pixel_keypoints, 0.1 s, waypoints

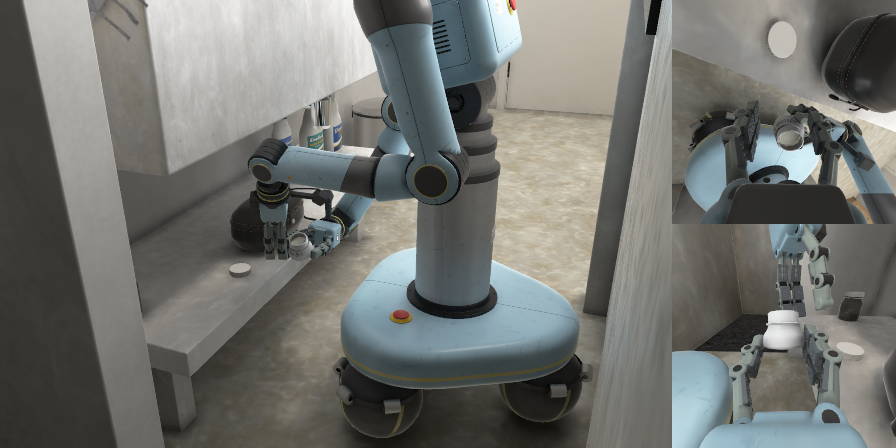R -76 59 1380, -40 29 -87, -91 -20 36, 50. L -124 39 1343, -1 68 73, -1 -73 68, 62. Camera 657, -3 -92 -40

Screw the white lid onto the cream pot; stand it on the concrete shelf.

R487514500477543501452534499 L409486533405537519428566521
